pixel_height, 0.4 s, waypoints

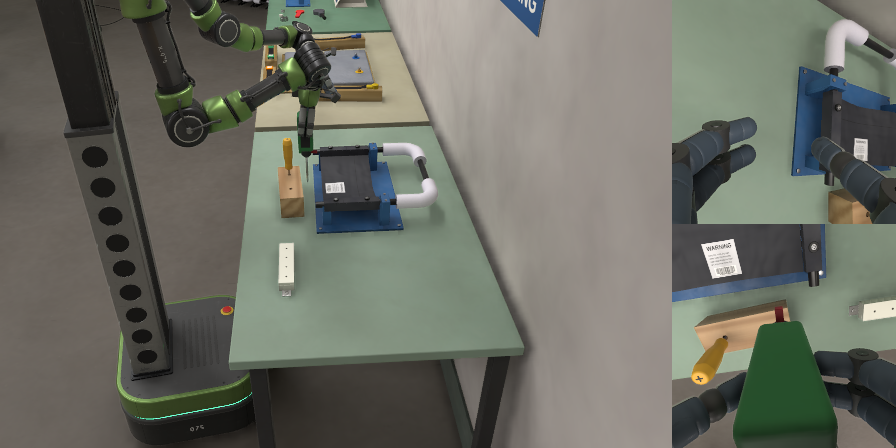R -94 771 1554, -13 99 -2, 0 -2 -100, 36, tips 0 -26 128, 12 26 130, -12 26 130. L -24 840 2004, 48 79 -39, 5 -47 -88, 41, tips 0 30 145, 12 -29 146, -12 -29 146. Base. Camera 1049, -1 57 82, 100 1 0

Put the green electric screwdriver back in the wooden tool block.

R286135257500495500485t500519490i500483493m500483492 L331090209500500500501t500500500i500500500m500500500 B500500500
